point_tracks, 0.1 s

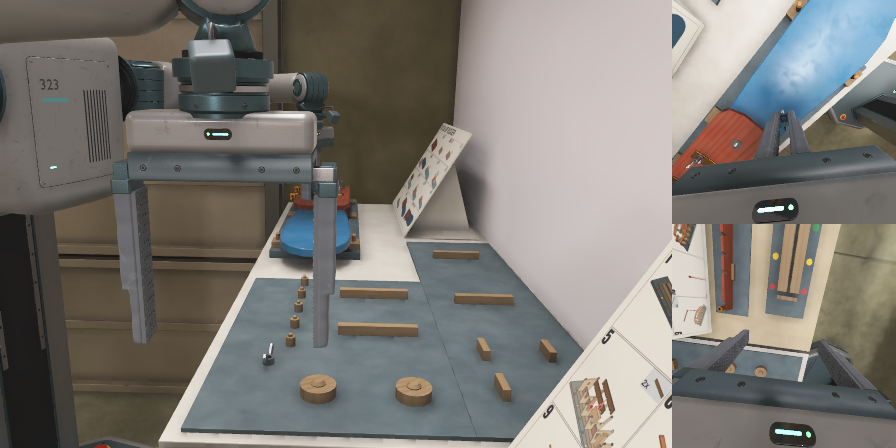R -82 80 432, -1 97 24, -100 -2 2, 128. L -66 -73 1367, -2 97 24, -63 17 -76, 15. Base. Camera 360, 2 -97 -24
0: (226.3, 173.7, 0.403)
1: (325.1, 326.7, 0.430)
2: (138.7, 322.4, 0.434)
10: (309.1, 145.3, 1.338)
11: (303.9, 194.5, 1.353)
12: (313.2, 192.7, 1.380)
base: (0.000, 0.000, 0.000)

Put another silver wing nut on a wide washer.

0: (226.4, 173.8, 0.403)
1: (325.1, 326.9, 0.430)
2: (138.7, 322.4, 0.434)
10: (312.0, 140.7, 1.411)
11: (309.4, 187.1, 1.432)
12: (313.9, 186.0, 1.449)
